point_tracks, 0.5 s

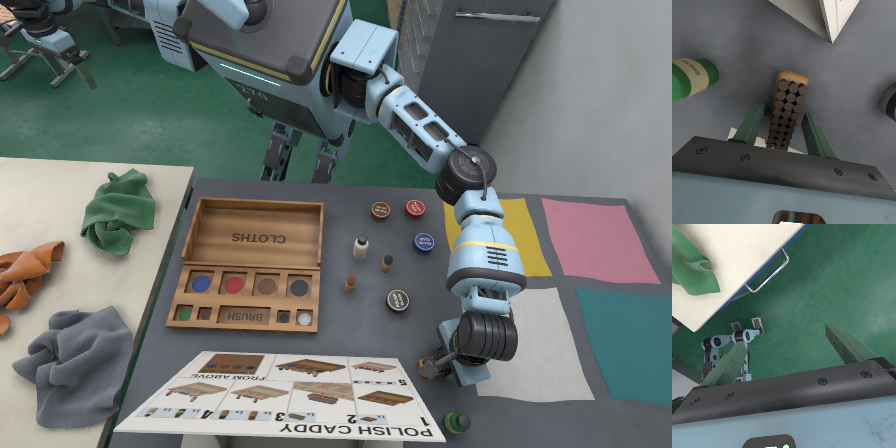R -696 -391 893, -4 54 84, -89 -40 21, 110. L 232 291 710, -4 55 84, -23 -82 52, 53. Base. Camera 770, 4 -54 -84
0: (42.7, 29.9, 0.793)
1: (91.7, 83.7, 0.879)
2: (56.0, 68.8, 0.907)
10: (465.2, 347.4, 0.609)
11: (437.8, 343.5, 0.729)
12: (451.6, 379.1, 0.690)
base: (0.000, 0.000, 0.000)

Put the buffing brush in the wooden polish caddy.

10: (465.8, 347.2, 0.609)
11: (439.2, 346.6, 0.725)
12: (450.4, 375.5, 0.694)
